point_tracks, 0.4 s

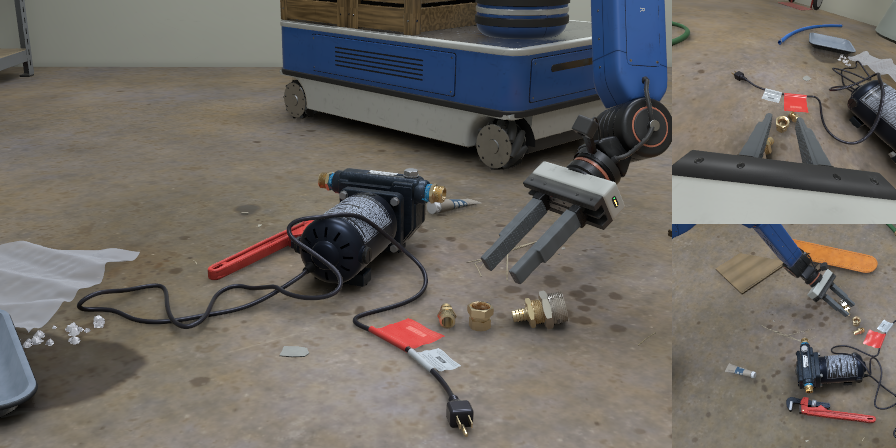R 226 55 1129, -70 68 -24, -54 -28 79, 44. Camera 511, -1 -94 -33
0: (561.7, 203.9, 1.157)
1: (521.7, 272.0, 1.103)
2: (488.2, 256.7, 1.154)

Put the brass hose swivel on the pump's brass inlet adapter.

0: (555.7, 220.1, 1.150)
1: (509.8, 287.7, 1.102)
2: (480.9, 272.0, 1.151)
